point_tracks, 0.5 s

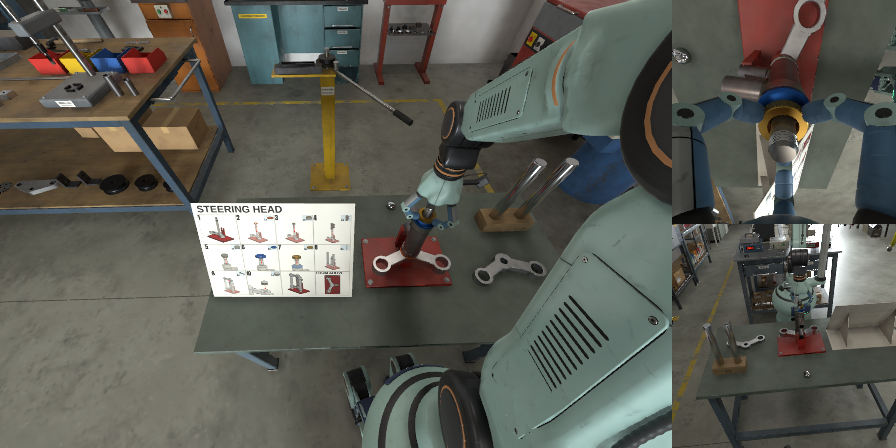R 226 -17 608, 0 59 81, -43 73 -53, 38, tips 0 -28 132, 23 13 132, -23 13 132. Base. Camera 734, 0 -59 -81
0: (441.8, 181.0, 0.512)
1: (427.5, 208.1, 0.624)
2: (422.2, 224.4, 0.593)
3: (0.000, -0.028, 0.132)
4: (0.023, 0.013, 0.132)
5: (-0.023, 0.013, 0.132)
base: (0.000, 0.000, 0.000)

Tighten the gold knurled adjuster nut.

0: (441.9, 181.0, 0.512)
1: (433.8, 216.2, 0.608)
2: (416.6, 215.8, 0.609)
3: (0.000, -0.024, 0.130)
4: (0.012, 0.008, 0.126)
5: (-0.013, 0.007, 0.126)
